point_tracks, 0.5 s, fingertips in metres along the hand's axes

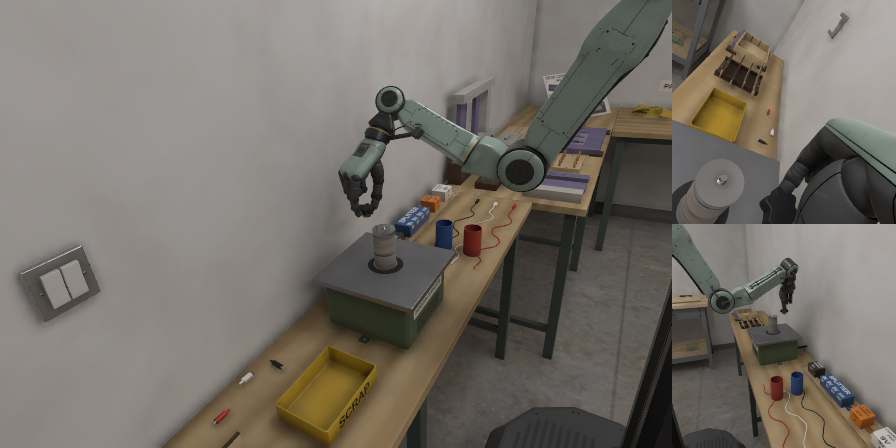R 75 -43 1060, 10 89 44, -78 34 -52, 20, tips 18 28 148, 20 82 150, 8 54 76, -13 52 68. Camera 1507, -9 -89 -44
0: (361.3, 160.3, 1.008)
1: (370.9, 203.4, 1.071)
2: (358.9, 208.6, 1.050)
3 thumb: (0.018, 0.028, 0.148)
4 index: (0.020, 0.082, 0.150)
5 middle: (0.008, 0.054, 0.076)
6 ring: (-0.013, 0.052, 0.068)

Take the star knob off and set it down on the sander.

0: (359.4, 195.9, 1.066)
1: (366.4, 235.9, 1.125)
2: (358.8, 239.1, 1.113)
3 thumb: (0.020, 0.053, 0.142)
4 index: (0.024, 0.054, 0.142)
